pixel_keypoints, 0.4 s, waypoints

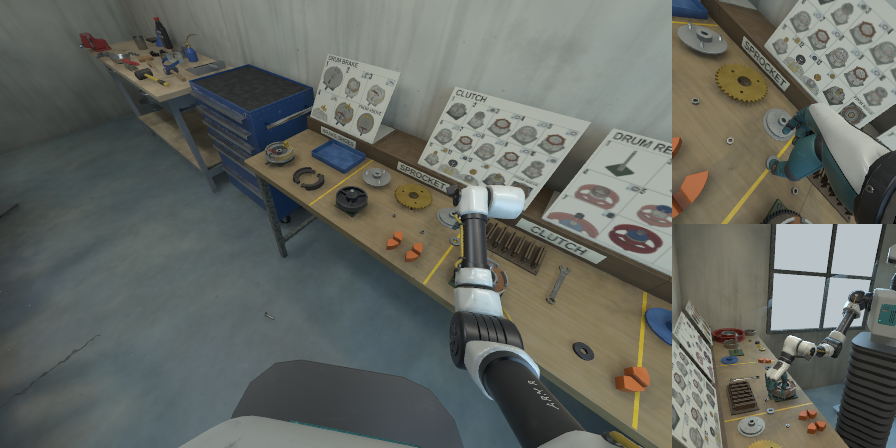R 384 -16 767, -8 59 80, 36 -73 58, 30, tips 15 16 124, 15 78 125, 6 43 74, -10 40 66, -21 39 60. Base. Camera 678, 0 -66 -75

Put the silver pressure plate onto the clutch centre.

R625445538599485541602475532t500500500i500500500m500500499r500500500l500500500 B500500500
